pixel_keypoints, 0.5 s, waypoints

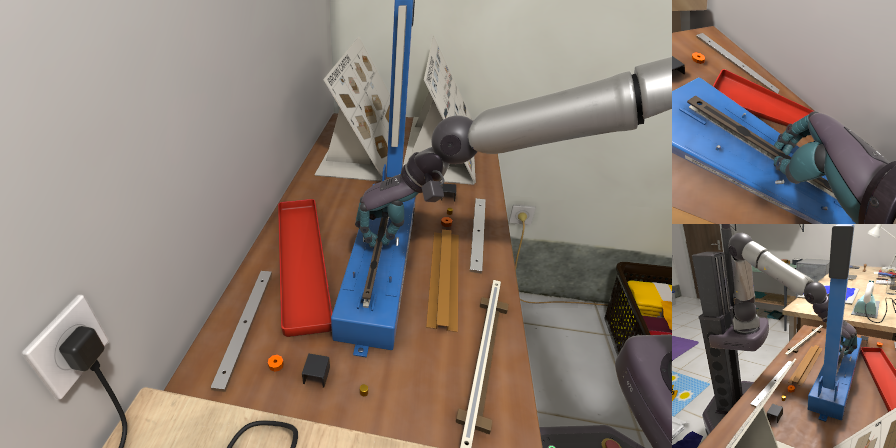R 84 28 814, 3 80 60, -97 -11 19, 7, tips 15 37 124, 24 59 126, 7 59 125, -10 41 58, -21 38 54. Base. Camera 596, -4 -81 -59

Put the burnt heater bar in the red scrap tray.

R545435493548516495537515493t503528488i497487495m499485493r500499500l501500500 B500500500
